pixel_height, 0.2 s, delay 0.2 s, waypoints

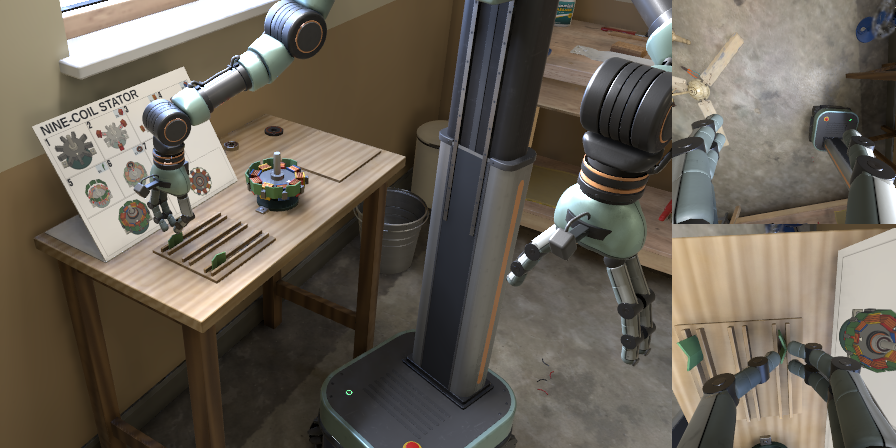R -310 769 1163, -6 100 4, -83 -7 55, 8, tips 0 -13 145, 12 12 147, -12 12 147. L 271 460 555, 0 100 0, -65 0 76, 126, tips 0 75 145, 12 -74 147, -12 -74 147. Base. Camera 835, 2 54 84, 100 -4 0

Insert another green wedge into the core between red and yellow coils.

R173232044500500500493t500504501i500494500m500495500 L573308375500500500500 B500500500
